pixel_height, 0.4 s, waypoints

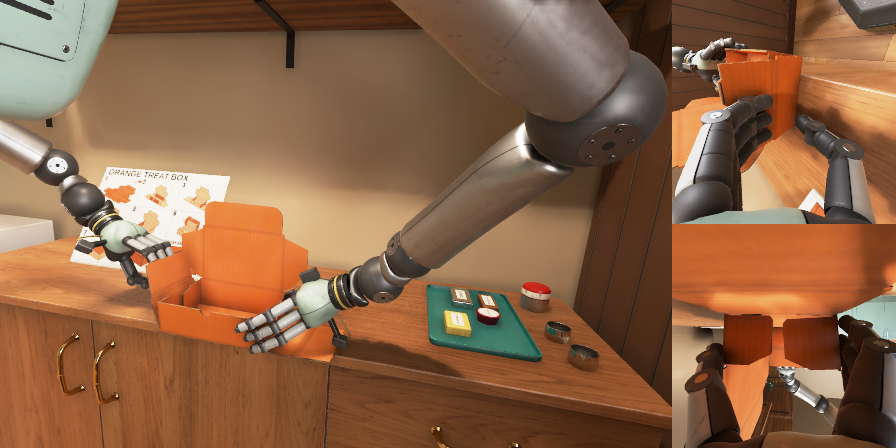R -107 313 607, -83 47 29, -28 9 -96, 126, tips 0 -80 142, 23 68 146, 0 66 146, -23 74 146. L -353 277 680, 75 62 -21, -60 78 17, 27, tips 0 23 145, 23 -21 147, 0 -22 146, -23 -21 147. Base. Camera 354, 1 21 98, 100 -6 0

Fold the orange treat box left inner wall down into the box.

R269315041500500500488t500504502i500500500m500493502r500500500 L177281075497500490501t500500500i500500500m500500500r500500500 B500500500
